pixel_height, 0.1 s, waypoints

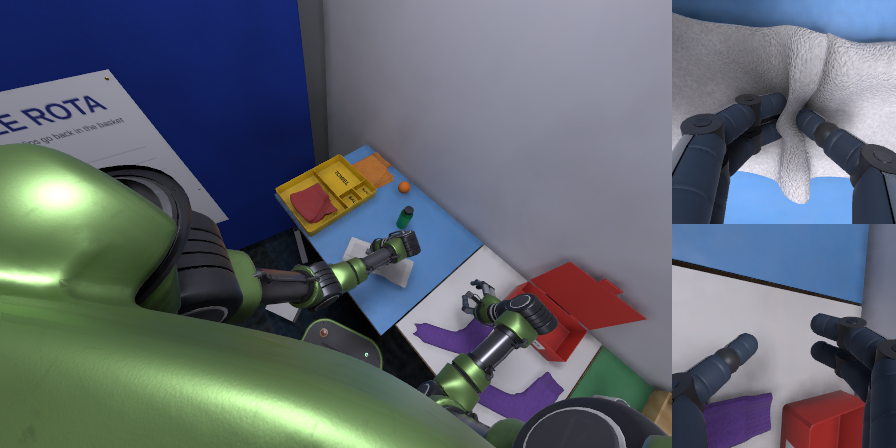R 476 807 183, 14 76 64, 55 -59 59, 39, tips 0 -29 145, 12 28 146, -12 28 146. L 178 912 344, 2 100 0, -91 2 41, 6, tips 0 17 145, 12 -7 146, -12 -6 146. Base. Camera 933, 0 87 50, 100 0 0

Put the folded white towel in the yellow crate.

R470291126500500500501t500499500i500501500m500500500 L377257034500500500494t500485494i500511496m500510496
